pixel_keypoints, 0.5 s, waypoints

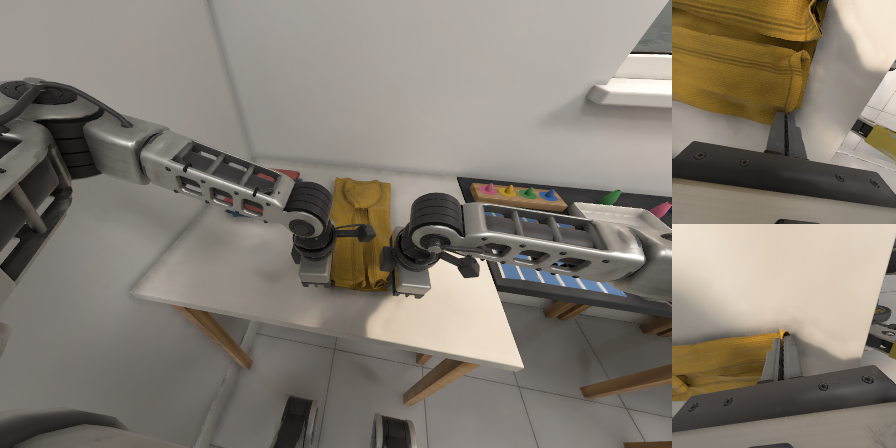R 117 120 461, -6 58 81, -9 80 -59, 3. L -23 111 472, 8 62 78, -9 78 -62, 2. Base. Camera 436, 0 -71 -70

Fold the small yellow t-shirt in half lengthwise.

R576538480556576479556588486 L479524481488579486489569479 B500500500
